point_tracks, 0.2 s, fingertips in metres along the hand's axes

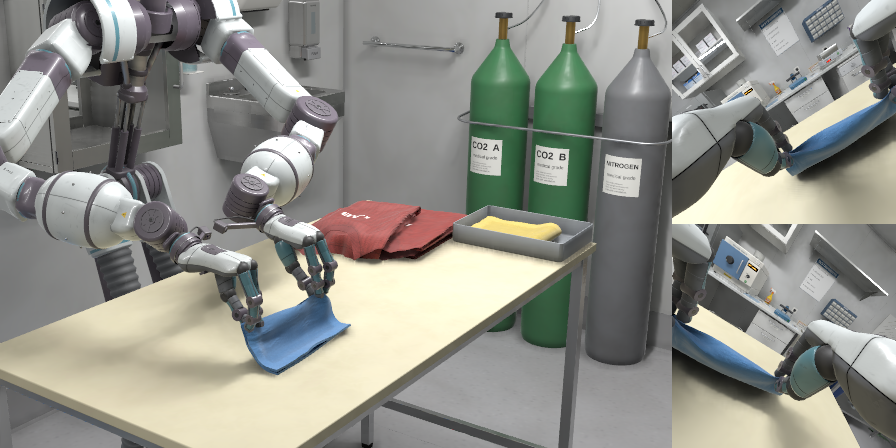R -155 176 1754, 36 93 1, 72 -27 -63, 0, tips 22 44 154, 31 63 155, 6 63 154. L -39 128 1912, 36 93 1, -72 27 64, 0, tips 22 -45 154, 29 -67 156, 6 -62 154. Base. Camera 764, 0 -96 -29
0: (226.8, 257.7, 1.753)
1: (246.7, 320.0, 1.760)
2: (254.0, 317.7, 1.748)
3 thumb: (0.022, 0.044, 0.154)
4 index: (0.031, 0.063, 0.155)
5 middle: (0.006, 0.063, 0.154)
10: (294.1, 231.2, 1.911)
11: (312.1, 288.4, 1.919)
12: (319.2, 286.1, 1.906)
13 thumb: (0.022, -0.045, 0.154)
14 index: (0.029, -0.067, 0.156)
15 middle: (0.006, -0.062, 0.154)
base: (0.000, 0.000, 0.000)

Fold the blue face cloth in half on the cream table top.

0: (220.8, 263.8, 1.766)
1: (241.6, 325.3, 1.772)
2: (248.7, 322.9, 1.759)
3 thumb: (0.023, 0.067, 0.147)
4 index: (0.029, 0.052, 0.150)
5 middle: (0.006, 0.058, 0.152)
10: (288.1, 236.5, 1.925)
11: (307.0, 293.1, 1.930)
12: (313.9, 290.6, 1.917)
13 thumb: (0.023, -0.064, 0.147)
14 index: (0.029, -0.051, 0.150)
15 middle: (0.006, -0.058, 0.152)
